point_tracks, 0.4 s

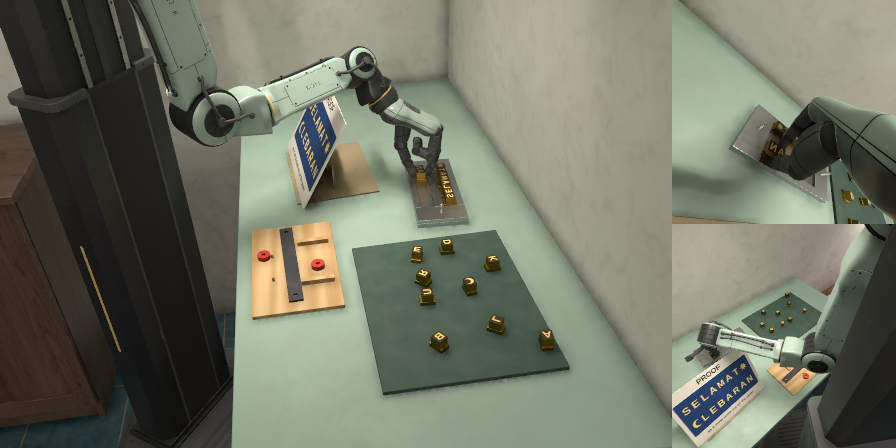R 182 -119 1423, 9 91 41, 99 -5 -10, 4, tips 19 40 148, 21 73 150, 8 54 76, -14 51 68. Base. Camera 757, -8 -82 -56
0: (417.6, 113.5, 1.373)
1: (413.8, 168.0, 1.424)
2: (425.2, 167.4, 1.421)
3: (0.019, 0.040, 0.148)
4: (0.021, 0.073, 0.150)
5: (0.008, 0.054, 0.076)
6: (-0.014, 0.051, 0.068)
base: (0.000, 0.000, 0.000)

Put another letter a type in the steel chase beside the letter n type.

0: (417.6, 113.8, 1.373)
1: (413.1, 168.4, 1.425)
2: (425.9, 167.7, 1.422)
3: (0.019, 0.037, 0.149)
4: (0.021, 0.075, 0.150)
6: (-0.014, 0.050, 0.068)
